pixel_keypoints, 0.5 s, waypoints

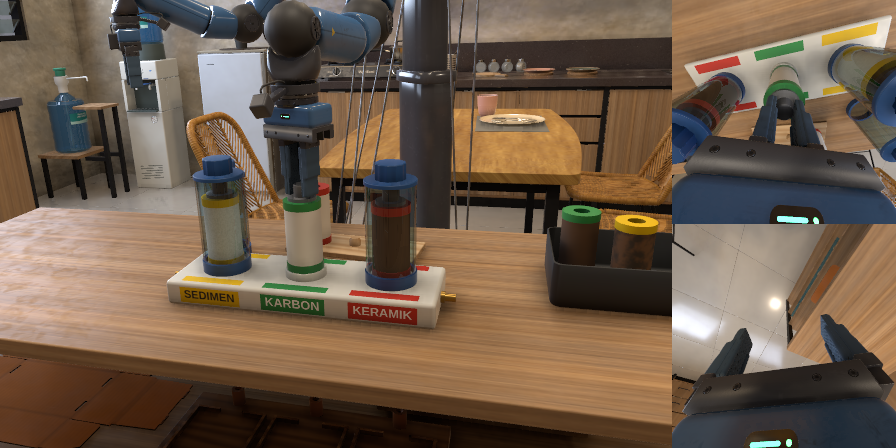R -498 -352 1454, 4 95 32, 39 28 -88, 94. L -51 -56 880, 4 95 32, -79 -17 59, 22. Base. Camera 409, -4 -95 -32

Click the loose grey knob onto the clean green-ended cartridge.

R292210500 L460317500444433513486443485 B500500500
